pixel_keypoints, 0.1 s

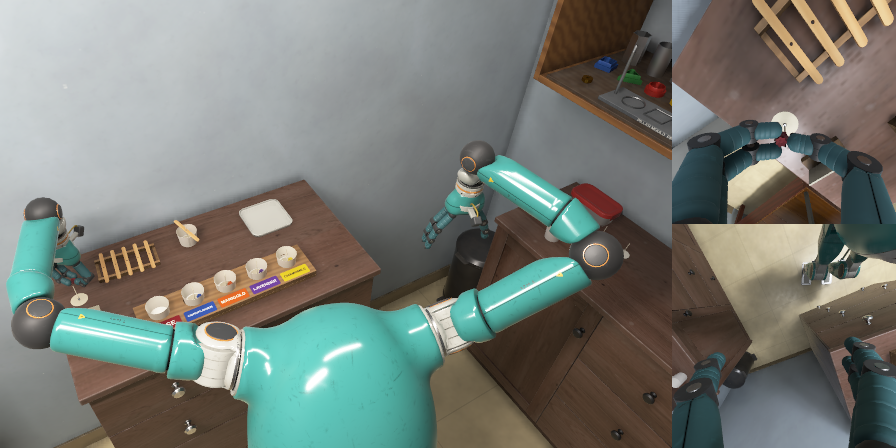R 288 30 1276, -4 72 69, -98 11 -16, 126, tips 0 -75 146, 12 74 147, -12 74 147. L -652 147 1331, -4 73 69, 95 24 -21, 4, tips 0 12 129, 12 -10 131, -12 -9 130. Base. Camera 1099, 4 -72 -69

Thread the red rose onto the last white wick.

R628461500 L228549514246598514240595513t500499499i500501499m500500500 B500500500
